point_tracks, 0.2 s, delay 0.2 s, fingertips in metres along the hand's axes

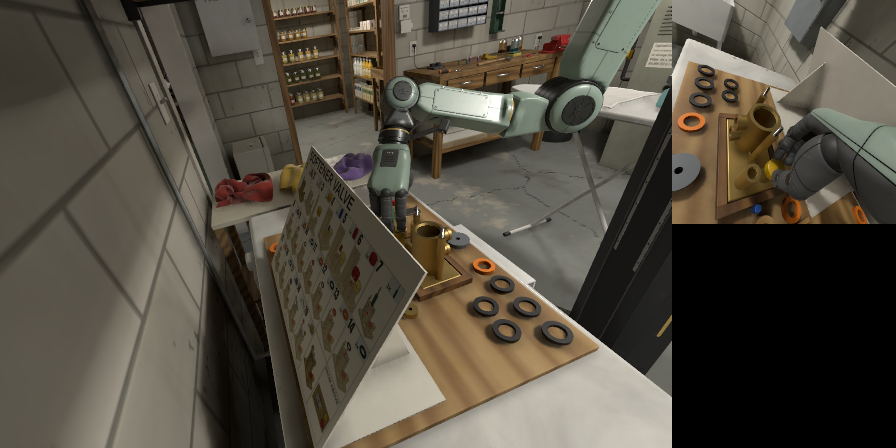R 137 -5 663, 14 83 54, -36 55 -75, 15, tips 20 39 147, 31 71 149, 8 74 149, -13 48 77. Base. Camera 476, -13 -83 -55
0: (395.5, 170.2, 0.598)
1: (398.7, 216.3, 0.676)
2: (395.4, 225.0, 0.650)
3 thumb: (0.020, 0.039, 0.147)
4 index: (0.031, 0.071, 0.149)
5 middle: (0.008, 0.074, 0.149)
6 ring: (-0.013, 0.048, 0.077)
base: (0.000, 0.000, 0.000)

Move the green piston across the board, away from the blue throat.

0: (396.2, 160.4, 0.588)
1: (399.4, 208.1, 0.667)
2: (395.8, 217.0, 0.639)
3 thumb: (0.020, 0.038, 0.149)
4 index: (0.030, 0.074, 0.150)
5 middle: (0.008, 0.075, 0.150)
6 ring: (-0.013, 0.048, 0.080)
